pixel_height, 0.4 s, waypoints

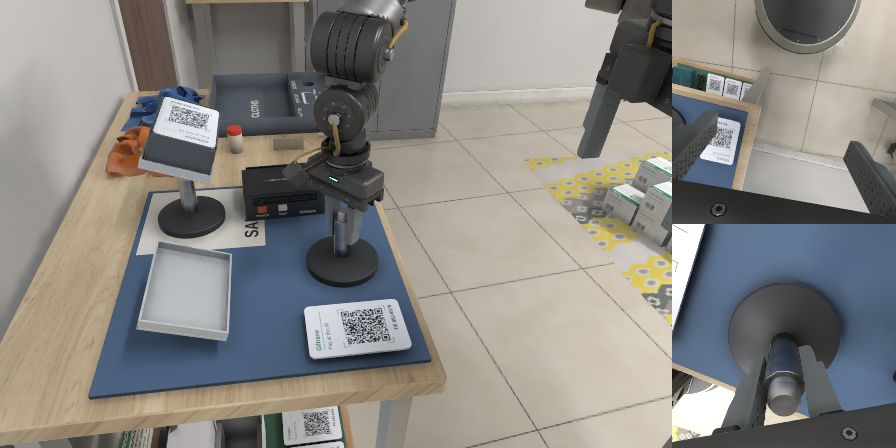R 19 472 618, 0 100 0, -75 0 66, 27. L 266 223 377, 0 100 0, 18 0 -98, 110. Base. Camera 546, 1 60 80, 100 -2 0

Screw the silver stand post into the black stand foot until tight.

R342232070500599500493 L630176323 B500500500
